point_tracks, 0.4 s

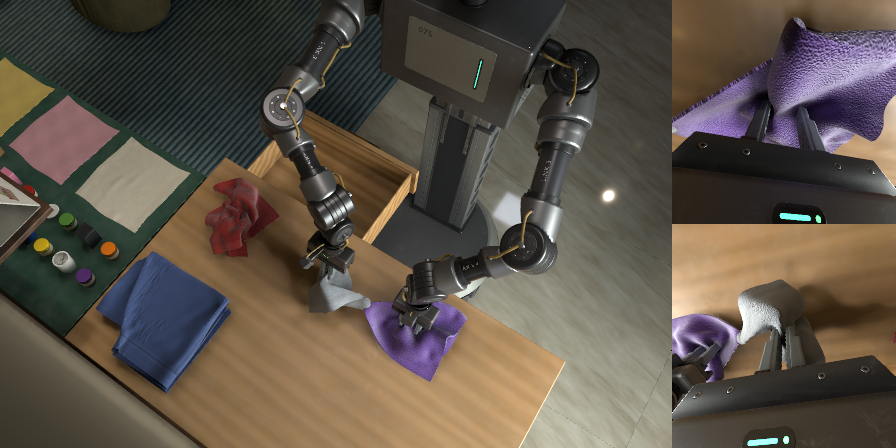R -20 125 1646, -8 60 80, -84 -48 27, 8. L 196 268 1716, -6 55 83, 84 48 -26, 36. Base. Camera 2482, -3 -45 -89
0: (330.5, 245.1, 1.551)
1: (331.6, 274.7, 1.643)
2: (322.5, 269.2, 1.650)
10: (416.1, 303.7, 1.616)
11: (417.9, 329.3, 1.709)
12: (399.7, 318.4, 1.724)
base: (0.000, 0.000, 0.000)

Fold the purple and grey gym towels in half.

0: (328.8, 246.3, 1.550)
1: (329.3, 275.6, 1.642)
2: (321.1, 270.7, 1.649)
10: (416.7, 304.3, 1.617)
11: (418.5, 329.8, 1.710)
12: (400.3, 318.8, 1.724)
